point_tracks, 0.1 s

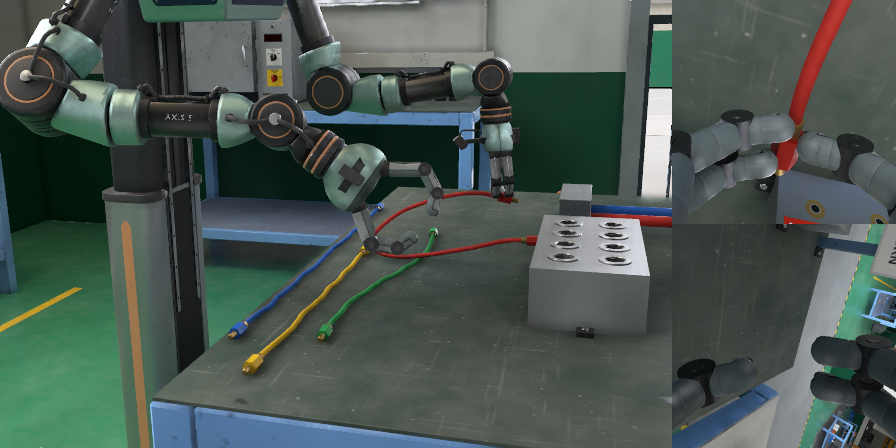R 117 4 1038, 82 58 -3, 57 -81 -10, 29, tips 0 -24 130, 12 23 131, -12 22 131. L 323 -52 1577, 11 97 21, 8 -22 97, 6, tips 0 16 132, 12 -3 132, -12 -11 131. Base. Camera 1256, -2 -97 -24
0: (350.1, 172.6, 1.041)
1: (415.1, 241.7, 1.040)
2: (437.3, 210.7, 1.035)
3: (0.000, -0.024, 0.130)
4: (0.012, 0.023, 0.131)
5: (-0.012, 0.022, 0.131)
10: (496.2, 135.3, 1.551)
11: (499.4, 195.0, 1.589)
12: (501.0, 197.5, 1.564)
13: (0.000, 0.016, 0.132)
14: (0.012, -0.003, 0.132)
15: (-0.012, -0.011, 0.131)
base: (0.000, 0.000, 0.000)

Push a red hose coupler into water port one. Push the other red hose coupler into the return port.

0: (350.0, 172.3, 1.041)
1: (415.0, 241.3, 1.041)
2: (437.1, 210.6, 1.036)
3: (0.000, -0.023, 0.129)
4: (0.012, 0.022, 0.131)
10: (500.0, 137.7, 1.591)
11: (511.9, 195.3, 1.621)
12: (512.6, 197.0, 1.601)
13: (0.000, 0.003, 0.124)
14: (0.012, 0.007, 0.126)
15: (-0.012, -0.003, 0.127)
